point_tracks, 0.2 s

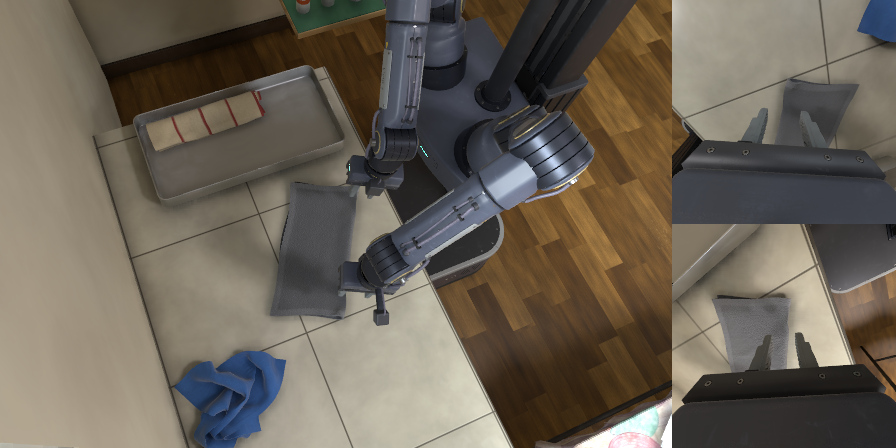R 57 -72 1271, -24 36 90, 97 9 22, 31. L 40 139 1181, -24 36 90, -97 -10 -22, 46. Base. Camera 1230, 7 -38 -92
0: (377.3, 166.4, 1.163)
1: (349.5, 189.6, 1.265)
2: (371.7, 192.0, 1.276)
10: (371.6, 273.8, 1.073)
11: (338.7, 289.0, 1.174)
12: (369.4, 291.4, 1.189)
base: (0.000, 0.000, 0.000)

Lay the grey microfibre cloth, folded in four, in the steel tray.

0: (362.3, 166.5, 1.155)
1: (333.9, 192.3, 1.255)
2: (362.9, 191.5, 1.271)
10: (367.8, 267.7, 1.072)
11: (337.0, 286.3, 1.173)
12: (367.7, 284.4, 1.188)
